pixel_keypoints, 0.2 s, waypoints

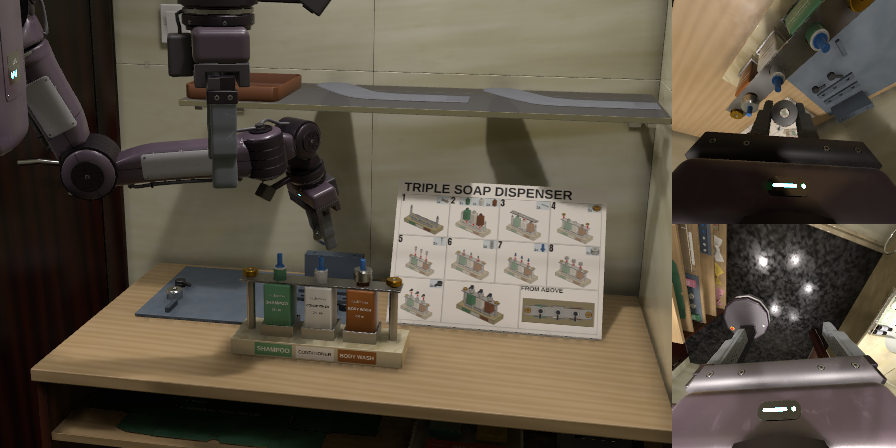R -105 -59 868, -1 96 28, 16 28 -95, 110. L -20 26 1733, 23 83 50, -49 -35 80, 32. Base. Camera 721, 1 -96 -28

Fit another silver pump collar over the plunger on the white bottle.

R382203500 L475438497484512498493529499 B500500500
